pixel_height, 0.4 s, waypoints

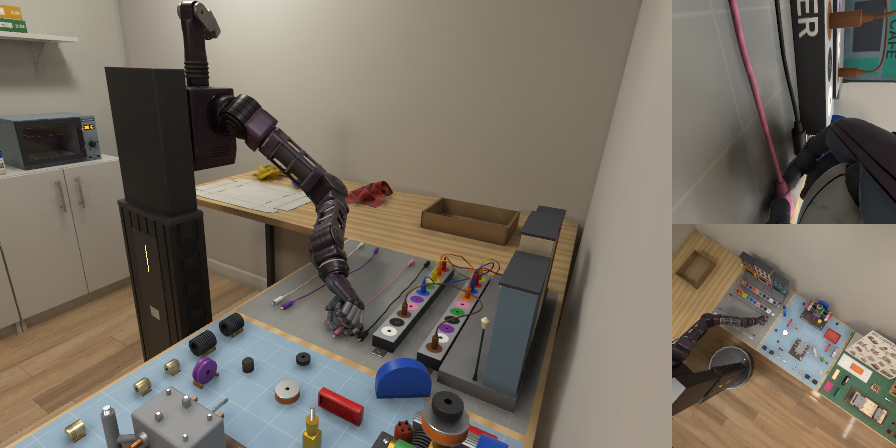R 18 489 686, -34 74 -59, 86 0 -51, 2, tips 14 29 89, 15 50 91, 6 37 57, -8 34 52, -17 33 47. Base. Camera 490, 1 35 94, 100 -3 0

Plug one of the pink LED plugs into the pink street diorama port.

R337329011500500500498t501505498i501493498m500500496r499500497l500501497 B500500500
